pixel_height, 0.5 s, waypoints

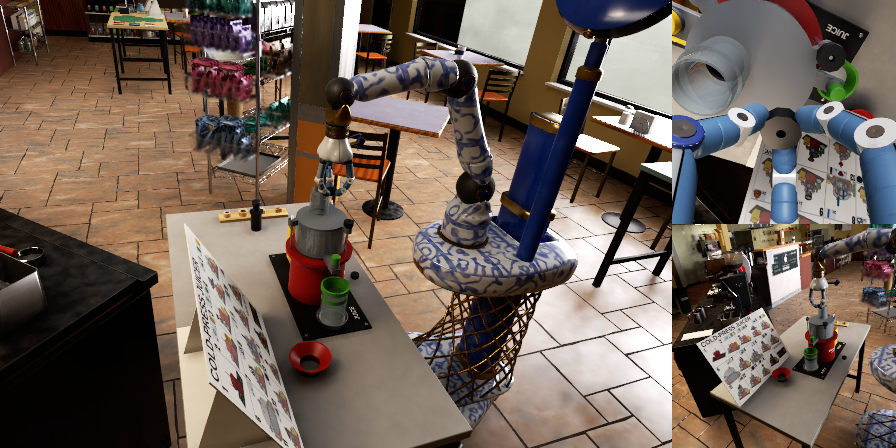R 36 523 1094, 0 100 0, 23 0 -97, 20, tips 0 -20 146, 15 9 146, -14 8 146. Base. Camera 878, 4 50 87, 100 -9 0

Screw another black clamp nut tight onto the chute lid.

R313188355500422500485t500521489i478484484m523484484 B500500500
